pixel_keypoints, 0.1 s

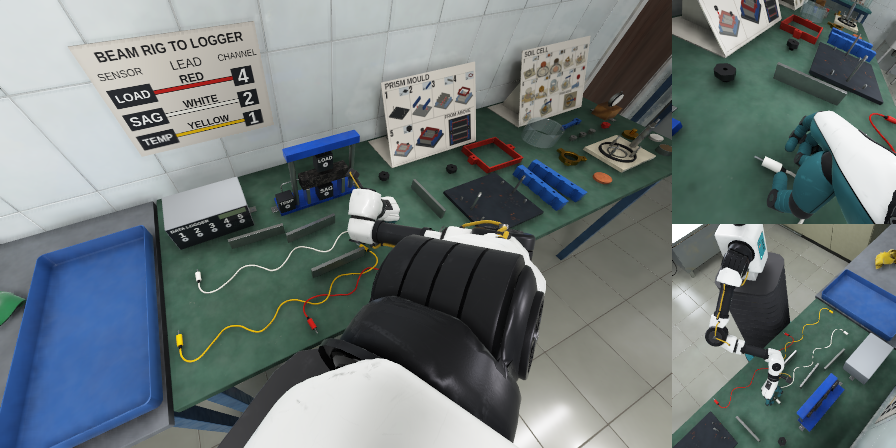R 134 -26 894, -13 37 92, 91 -33 26, 16, tips 17 25 107, 17 69 107, 6 43 74, -10 40 66, -22 39 60. Base. Head -55 51. Camera 703, 0 -62 -78

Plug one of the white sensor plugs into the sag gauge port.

R547462525533492518543487519t500500500i500499500m500501500r500501500l500500500 B500500500 E501500
